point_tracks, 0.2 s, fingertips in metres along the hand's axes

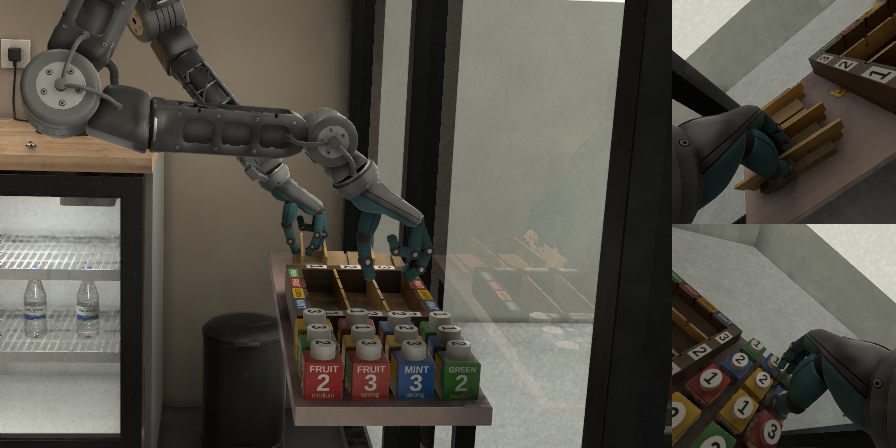R 77 66 1597, -4 97 22, 96 -2 26, 42, tips 15 18 124, 24 75 125, 6 76 125, -10 40 66. L -66 47 2215, -5 97 22, -100 -4 -4, 11, tips 15 -33 124, 24 -59 126, 6 -59 125, -10 -40 66. Base. Camera 582, 4 -97 -22
0: (393.4, 187.0, 1.570)
1: (367.8, 270.2, 1.589)
2: (409.4, 268.9, 1.605)
3 thumb: (0.015, 0.018, 0.124)
4 index: (0.024, 0.075, 0.125)
5 middle: (0.006, 0.076, 0.125)
6 ring: (-0.010, 0.040, 0.066)
10: (304.2, 187.2, 2.188)
11: (294.0, 246.5, 2.214)
12: (309.6, 247.0, 2.215)
13 thumb: (0.015, -0.033, 0.124)
14 index: (0.024, -0.059, 0.126)
15 middle: (0.006, -0.059, 0.125)
16 ring: (-0.010, -0.040, 0.066)
base: (0.000, 0.000, 0.000)

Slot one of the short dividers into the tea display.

3 thumb: (0.015, 0.019, 0.125)
5 middle: (0.006, 0.075, 0.125)
10: (304.1, 187.4, 2.188)
11: (296.2, 246.7, 2.214)
12: (307.4, 247.1, 2.215)
13 thumb: (0.015, -0.037, 0.124)
14 index: (0.024, -0.053, 0.126)
15 middle: (0.006, -0.054, 0.125)
16 ring: (-0.010, -0.040, 0.065)
